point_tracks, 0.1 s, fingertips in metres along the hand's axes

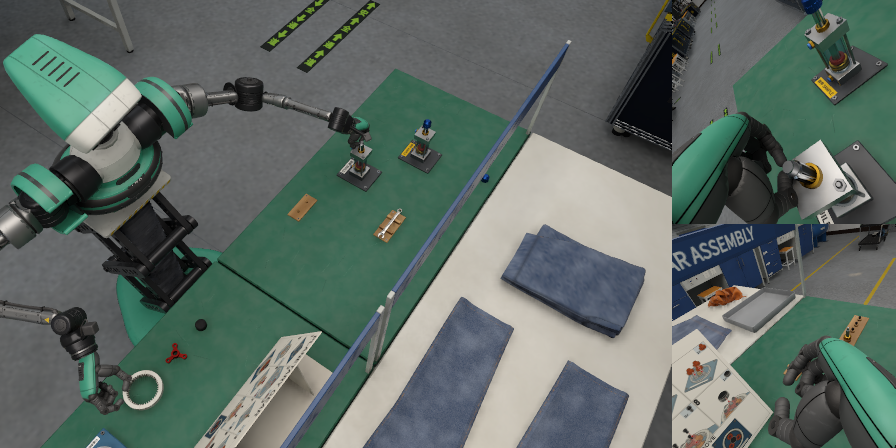R -490 405 1281, 71 52 47, -25 82 -52, 6, tips 17 32 106, 18 62 108, 7 43 74, -9 40 66, -22 39 59. L 79 -280 1910, -2 54 84, -61 66 -44, 0, tips 17 -35 106, 19 -55 107, 7 -43 68, -10 -40 61, -21 -40 55. Base. Camera 1574, 2 -55 -84
0: (78.2, 376.0, 1.225)
1: (128.6, 390.4, 1.288)
2: (123.5, 401.4, 1.274)
3 thumb: (0.017, 0.032, 0.106)
4 index: (0.018, 0.062, 0.108)
5 middle: (0.007, 0.043, 0.074)
6 ring: (-0.009, 0.040, 0.066)
7 little: (-0.022, 0.039, 0.059)
10: (359.6, 118.7, 1.809)
11: (355.9, 144.6, 1.905)
12: (359.3, 141.2, 1.914)
13 thumb: (0.017, -0.035, 0.106)
14 index: (0.019, -0.055, 0.107)
15 middle: (0.007, -0.043, 0.068)
16 ring: (-0.010, -0.040, 0.061)
17 little: (-0.021, -0.040, 0.055)
base: (0.000, 0.000, 0.000)

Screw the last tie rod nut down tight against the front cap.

0: (78.6, 376.0, 1.225)
1: (128.8, 390.4, 1.289)
2: (123.8, 401.4, 1.275)
4 index: (0.018, 0.063, 0.108)
5 middle: (0.007, 0.044, 0.074)
6 ring: (-0.010, 0.040, 0.065)
7 little: (-0.021, 0.039, 0.058)
10: (360.4, 118.8, 1.810)
11: (356.0, 144.2, 1.908)
12: (360.7, 141.8, 1.914)
13 thumb: (0.019, -0.044, 0.101)
14 index: (0.021, -0.045, 0.101)
15 middle: (0.007, -0.043, 0.066)
16 ring: (-0.010, -0.040, 0.058)
17 little: (-0.021, -0.040, 0.053)
